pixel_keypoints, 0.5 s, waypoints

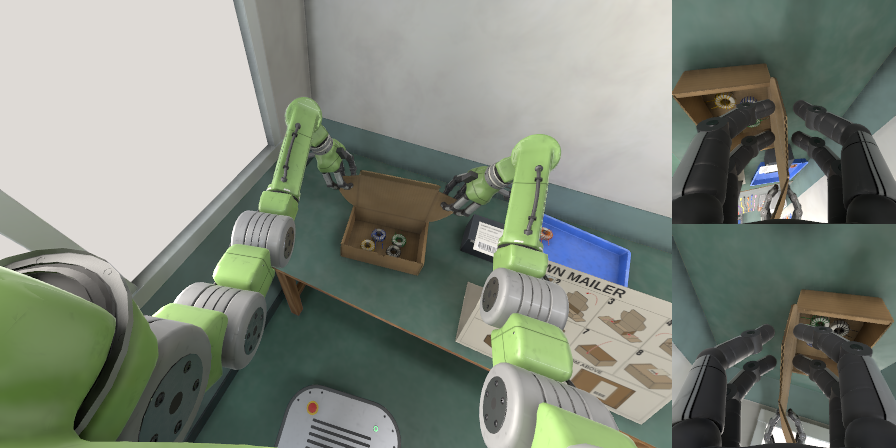R 327 -65 790, -30 28 91, -25 90 -36, 18, tips 18 -16 147, 18 17 146, -18 17 147, -18 -16 147. L 31 -135 841, 42 44 79, 27 -89 35, 17, tips 19 16 147, 18 -17 147, -18 -17 146, -18 17 146. Base. Camera 1572, 0 -59 -81

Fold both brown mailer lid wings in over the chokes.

R646438500614460496613469503t500510500i500493500m500491500r500510500 L491394500510428496508436503t500490500i500509500m500507500r500491500 B500500500
